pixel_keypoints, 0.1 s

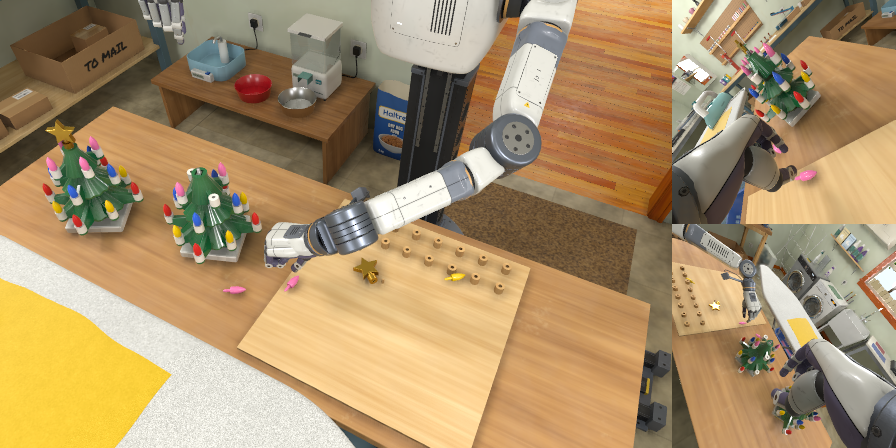R -298 -368 948, 0 67 74, 12 74 -67, 11, tips 15 29 124, 15 66 125, 7 44 75, -10 40 66, -21 39 60. L -97 74 963, -17 62 76, 90 42 -14, 12, tips 15 -28 125, 15 -65 125, 6 -44 74, -10 -40 66, -21 -39 60. Base. Camera 843, 0 -67 -74

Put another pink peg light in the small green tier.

R329127500345207502344220498t500500500i500499500m500500500r500500499l501500499 L459498521461570505446558511t500500500i500500500m500500500r500500500l500500500 B500500500
